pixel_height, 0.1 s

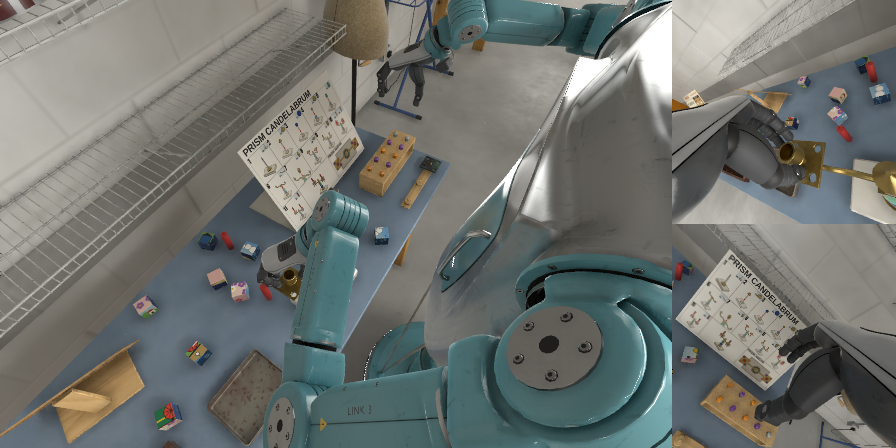R 140 513 719, 0 100 0, -86 0 52, 72, tips 15 3 124, 24 90 125, 6 90 125. L -112 620 295, 0 100 0, 98 0 19, 35, tips 15 -21 125, 24 -72 125, 6 -72 125. Base. Camera 875, -2 83 56, 100 3 0

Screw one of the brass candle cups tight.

R399095362500500500501t500500500i500500500m500500500 L288275255500500500499t500498500i500501500m500501500 B500500500
